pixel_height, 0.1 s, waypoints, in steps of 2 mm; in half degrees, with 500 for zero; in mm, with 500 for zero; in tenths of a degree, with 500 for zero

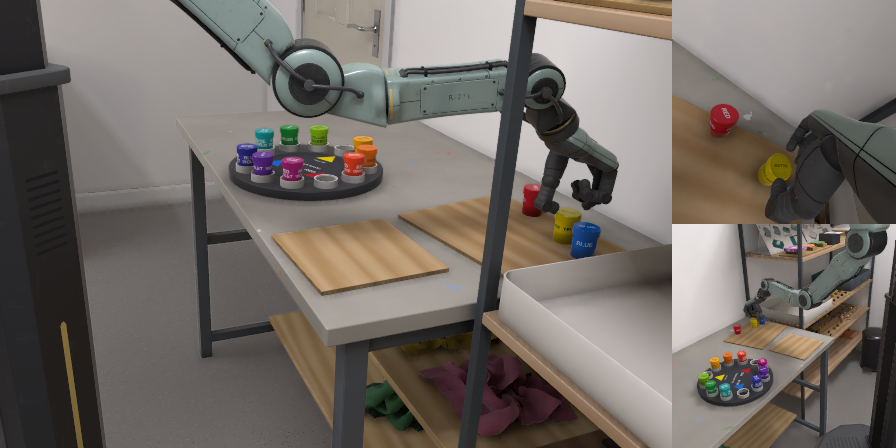R 414 410 1070, 0 100 0, 94 0 34, 31, tips 21 22 130, 21 91 132, 8 52 89, -13 48 80. Base. Camera 1273, 1 39 92, 100 -3 0

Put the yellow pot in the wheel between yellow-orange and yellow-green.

R567221422500501500501t500500500i500501500m500500499r500500499 B500500500
